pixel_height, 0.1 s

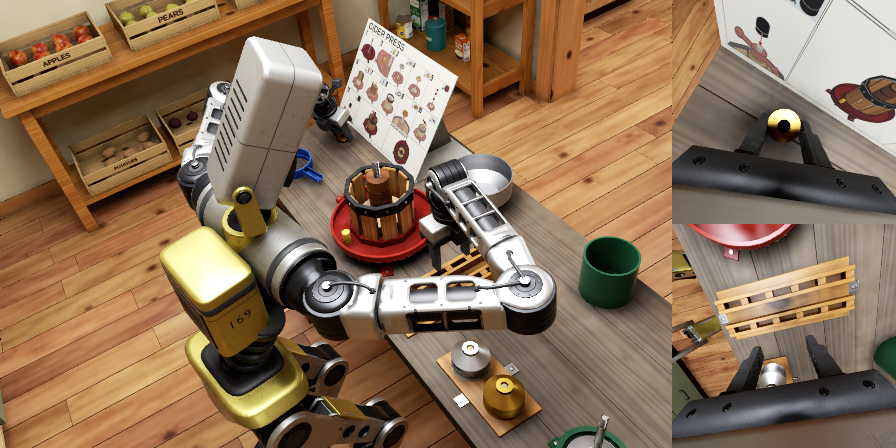R 82 986 887, 0 100 0, 88 0 48, 60. L -156 1124 1534, 23 94 25, 75 0 -66, 42. Base. Camera 1139, -11 69 71, 99 16 0

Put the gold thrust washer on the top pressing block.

L341130029500500500490
